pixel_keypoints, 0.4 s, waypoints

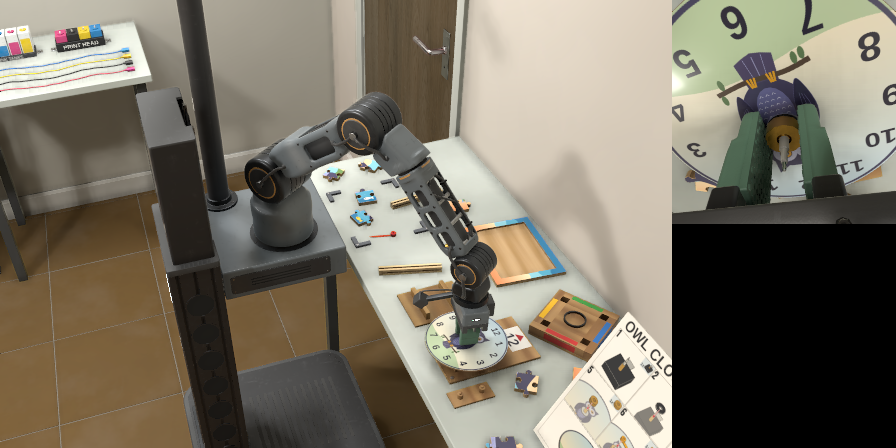R 272 228 1650, 3 79 61, -13 -60 79, 21. Base. Camera 1265, -3 -79 -61

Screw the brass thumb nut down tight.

R633598500623668504634655496 B500500500
